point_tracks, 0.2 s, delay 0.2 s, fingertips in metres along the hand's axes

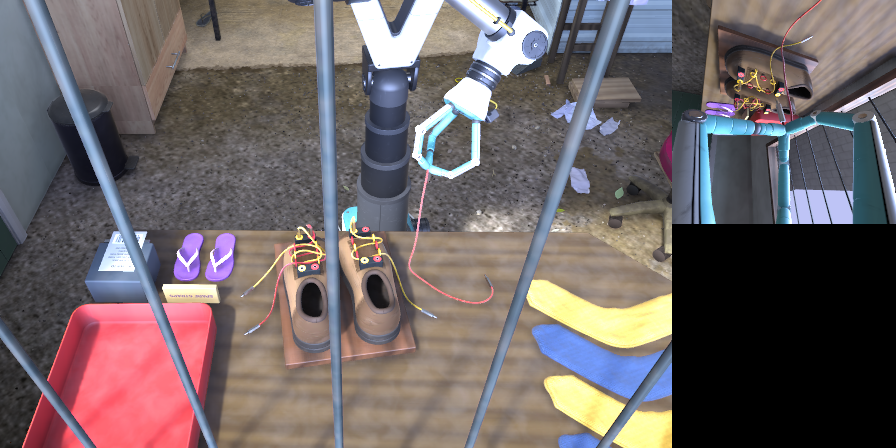R 161 -86 1130, -50 84 20, 12 29 -95, 0, tips 0 -4 166, 6 4 168, -4 2 167. Base. Camera 1835, -2 -69 -72
0: (453.6, 122.5, 1.106)
1: (418.4, 176.8, 1.139)
2: (421.1, 179.1, 1.120)
3 thumb: (0.000, -0.004, 0.166)
4 index: (0.006, 0.004, 0.168)
5 middle: (-0.004, 0.002, 0.167)
base: (0.000, 0.000, 0.000)

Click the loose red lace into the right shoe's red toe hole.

0: (414.0, 155.8, 1.182)
1: (379.6, 202.8, 1.229)
2: (383.7, 209.2, 1.186)
3 thumb: (0.000, 0.015, 0.153)
4 index: (-0.019, -0.011, 0.148)
5 middle: (0.020, -0.011, 0.149)
